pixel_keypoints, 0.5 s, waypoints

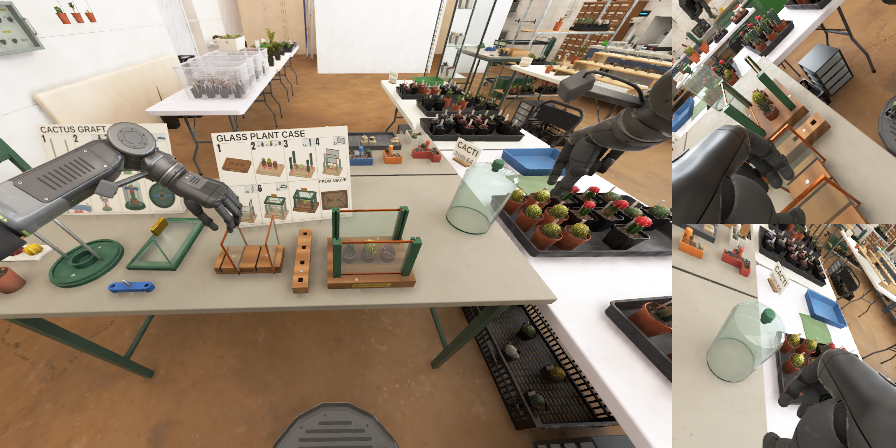R 413 -75 421, 0 72 69, 47 -61 63, 16, tips 15 25 124, 15 69 126, 6 43 74, -10 40 66, -22 39 60. L -274 5 539, 9 72 69, -99 -2 15, 28, tips 15 -26 125, 21 -68 125, 4 -68 125, -13 -69 121, -28 -71 109. Base. Head -1 40. Camera 538, 0 -72 -69

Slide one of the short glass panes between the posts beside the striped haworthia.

R771340499718448496716431503t500500500i500499500m500500500r500500500l500500500 L367455540385513532397514536t500491500i500507500m500507500r500506500l501508500 B499500500 E500500
